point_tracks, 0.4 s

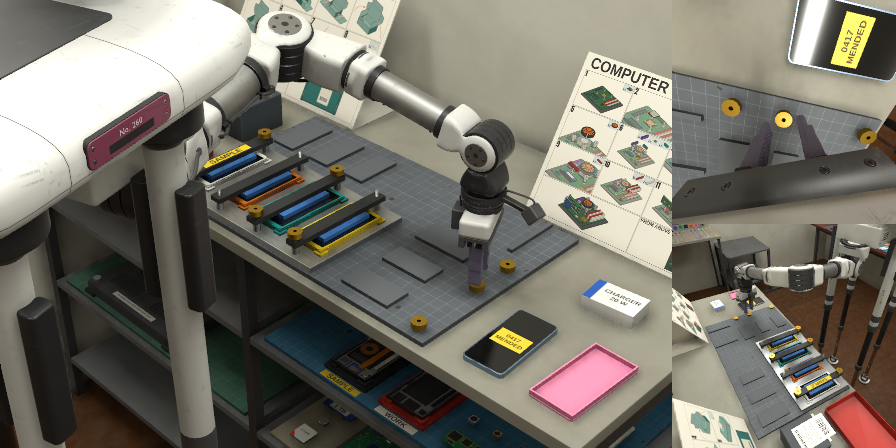R 226 72 1778, 1 84 54, -33 51 -79, 35. Base. Camera 1929, -2 -84 -54
0: (481.9, 204.3, 1.713)
1: (481.3, 259.1, 1.799)
2: (473.2, 278.1, 1.756)
base: (0.000, 0.000, 0.000)

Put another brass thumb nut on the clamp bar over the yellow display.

0: (480.3, 209.4, 1.720)
1: (480.8, 264.0, 1.806)
2: (472.3, 282.9, 1.763)
